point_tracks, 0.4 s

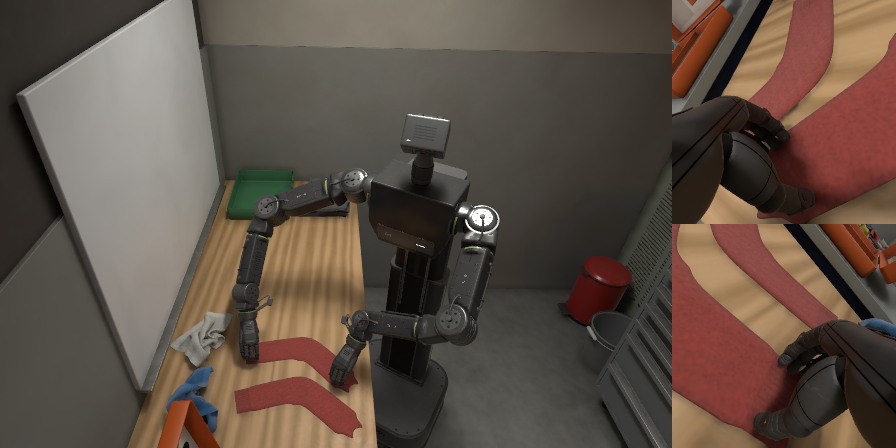R -271 423 1507, -2 81 59, 18 59 -79, 50, tips 13 8 104, 17 71 105, 4 70 105, -10 70 102, -23 73 92. L 15 479 1441, -3 80 59, 65 -44 62, 50, tips 13 -8 104, 17 -70 105, 3 -71 105, -11 -71 102, -23 -73 91. Base. Camera 1254, 2 -81 -59
0: (251.0, 325.3, 1.436)
1: (253.7, 341.0, 1.534)
2: (254.5, 357.9, 1.479)
3: (0.013, 0.008, 0.104)
4: (0.017, 0.071, 0.105)
5: (0.004, 0.070, 0.105)
6: (-0.010, 0.070, 0.102)
7: (-0.023, 0.073, 0.092)
10: (341.0, 348.5, 1.370)
11: (346.5, 365.4, 1.463)
12: (332.4, 379.5, 1.419)
13: (0.013, -0.008, 0.104)
14: (0.017, -0.070, 0.105)
15: (0.003, -0.071, 0.105)
16: (-0.011, -0.071, 0.102)
17: (-0.023, -0.073, 0.091)
base: (0.000, 0.000, 0.000)

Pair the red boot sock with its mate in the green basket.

0: (250.8, 326.1, 1.438)
1: (253.6, 341.8, 1.537)
2: (254.4, 358.7, 1.481)
6: (-0.010, 0.071, 0.102)
10: (341.1, 349.4, 1.373)
11: (346.6, 366.3, 1.466)
12: (332.6, 380.3, 1.422)
15: (0.003, -0.070, 0.105)
